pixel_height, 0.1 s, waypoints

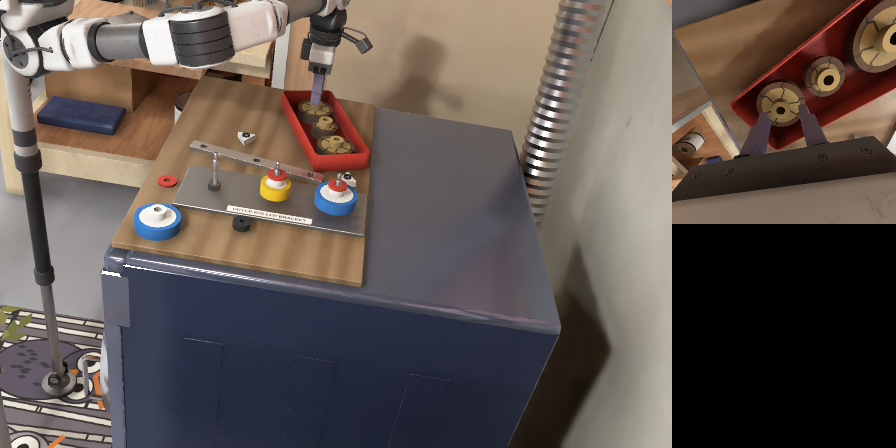R 61 697 1411, 0 100 0, -9 0 -100, 40. Base. Camera 773, 9 59 80, 99 -15 0

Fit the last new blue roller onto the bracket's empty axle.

R313090087500500500500 B500500500
